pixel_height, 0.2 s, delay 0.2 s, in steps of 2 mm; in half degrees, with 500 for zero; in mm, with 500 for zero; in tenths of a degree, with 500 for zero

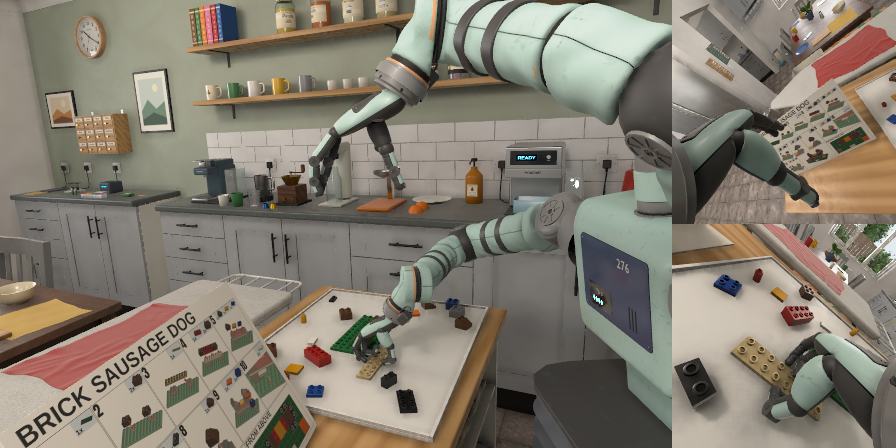R 54 528 936, 0 98 -18, -89 8 44, 21, tips 14 16 90, 14 62 91, 5 36 62. L 24 85 591, 0 100 0, 100 0 -3, 81, tips 13 10 103, 18 -89 104, 3 -90 105. Base. Camera 1385, -1 22 98, 100 6 0

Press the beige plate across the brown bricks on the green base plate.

R374365427500500500493t500504499i500494499m500500498 L358183650500500500500 B500500500
